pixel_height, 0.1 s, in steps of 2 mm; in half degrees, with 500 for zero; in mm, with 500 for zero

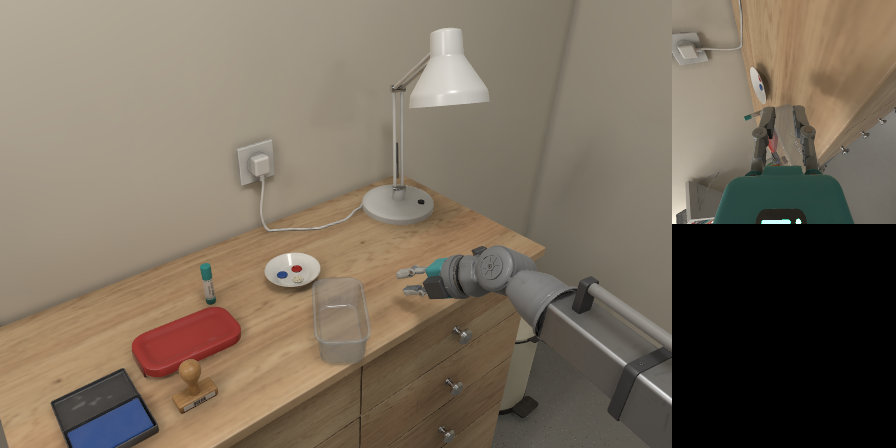R 119 581 736, -65 53 55, 40 85 -34, 20. Camera 1549, 0 53 85, 100 1 0

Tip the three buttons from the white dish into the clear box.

R404280484500498500500
